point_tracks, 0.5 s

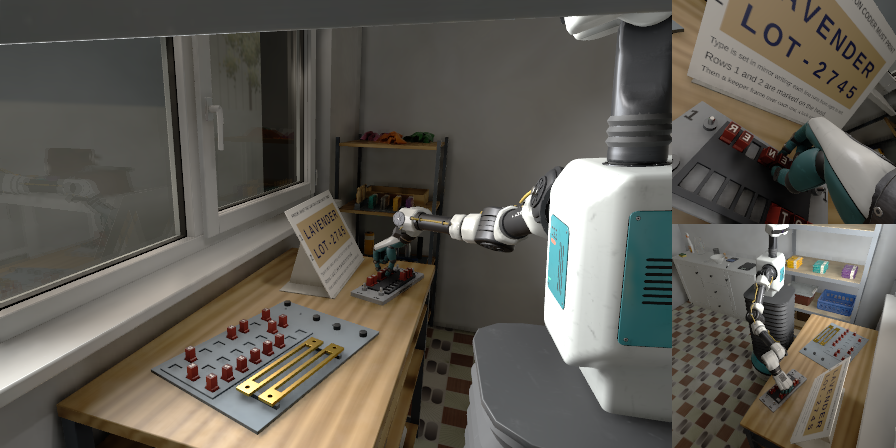R 159 159 1414, -3 97 24, -80 -17 57, 5, tips 16 31 125, 15 60 126, 7 43 70, -10 41 61, -21 40 56. Base. Camera 544, 2 -97 -25
0: (384.6, 236.1, 1.384)
1: (385.9, 271.5, 1.406)
2: (379.3, 269.8, 1.421)
3: (0.016, 0.031, 0.125)
4: (0.015, 0.060, 0.126)
5: (0.007, 0.043, 0.070)
6: (-0.010, 0.041, 0.061)
7: (-0.021, 0.040, 0.056)
base: (0.000, 0.000, 0.000)

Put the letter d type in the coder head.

0: (383.7, 229.4, 1.372)
1: (387.4, 265.8, 1.388)
2: (376.1, 263.0, 1.413)
3: (0.015, 0.021, 0.125)
4: (0.015, 0.073, 0.126)
5: (0.007, 0.043, 0.072)
6: (-0.010, 0.040, 0.065)
7: (-0.021, 0.040, 0.058)
